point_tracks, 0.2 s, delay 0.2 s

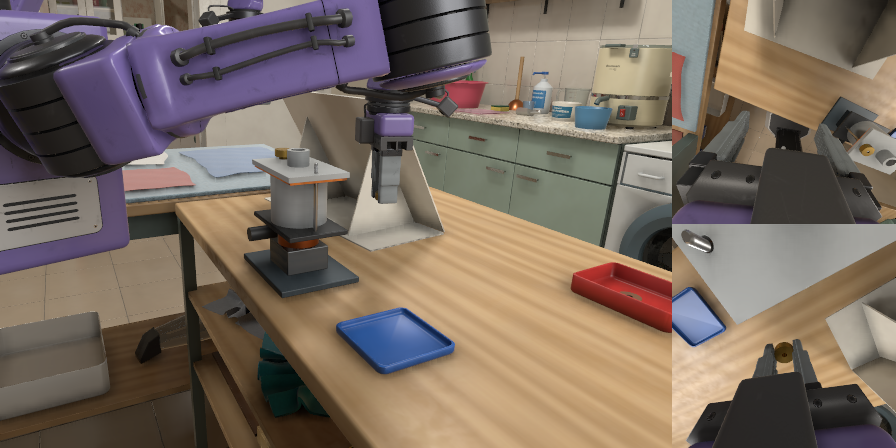R 75 -49 775, -2 95 31, -21 -31 93, 26. L -172 -249 977, -3 95 31, 68 24 -70, 94. Base. Camera 328, 2 -95 -31
0: (387.3, 112.5, 0.738)
1: (387.6, 195.3, 0.754)
2: (378.9, 187.9, 0.796)
10: (244.8, 29.6, 0.940)
11: (263.5, 97.5, 0.937)
12: (231.1, 93.6, 1.017)
base: (0.000, 0.000, 0.000)

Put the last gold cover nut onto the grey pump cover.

0: (350.0, 41.6, 0.681)
1: (353.8, 130.9, 0.715)
2: (340.4, 130.1, 0.721)
10: (244.7, 29.5, 0.940)
11: (263.5, 97.3, 0.937)
12: (231.1, 93.4, 1.017)
